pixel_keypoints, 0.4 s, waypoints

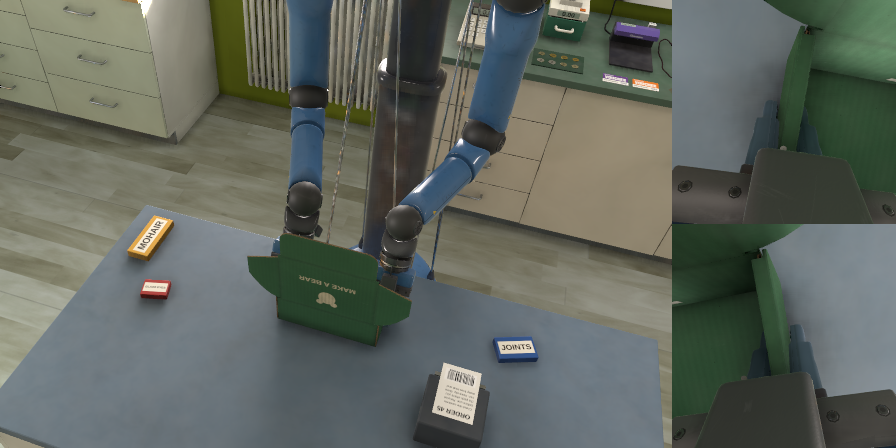R -108 154 1404, -18 94 30, -95 -24 20, 13. L 101 208 1360, -18 94 28, -95 -24 19, 14. Base. Camera 1133, 4 -71 -71

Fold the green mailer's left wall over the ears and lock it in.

R459532506457608504446603503 L556573509539645508551650509 B500500499
